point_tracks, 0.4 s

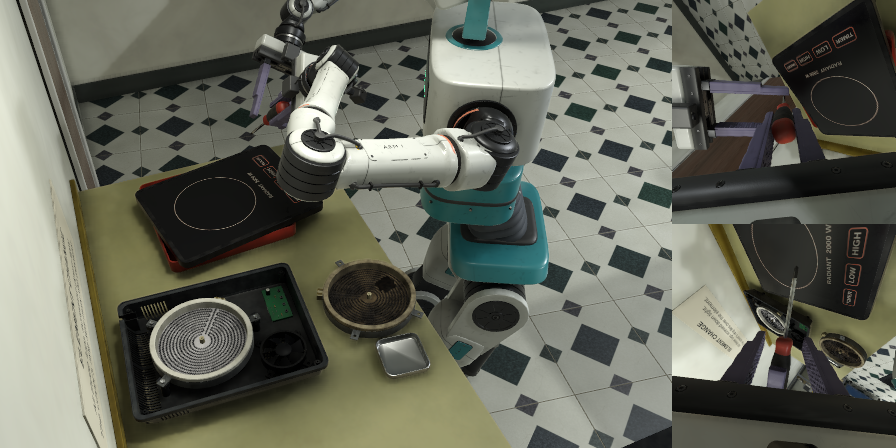R -143 -229 1429, -21 95 -22, 86 29 43, 57. L -123 -230 1390, -49 17 86, 0 98 -20, 27. Base. Camera 1035, 0 -74 -68
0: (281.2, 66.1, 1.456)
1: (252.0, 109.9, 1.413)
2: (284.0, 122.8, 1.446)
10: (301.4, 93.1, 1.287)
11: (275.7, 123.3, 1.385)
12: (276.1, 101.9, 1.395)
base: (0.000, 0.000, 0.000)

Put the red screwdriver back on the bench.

0: (281.2, 66.2, 1.456)
1: (264.0, 114.8, 1.425)
2: (272.4, 118.2, 1.434)
10: (301.6, 93.1, 1.287)
11: (276.0, 117.1, 1.388)
12: (276.2, 107.9, 1.392)
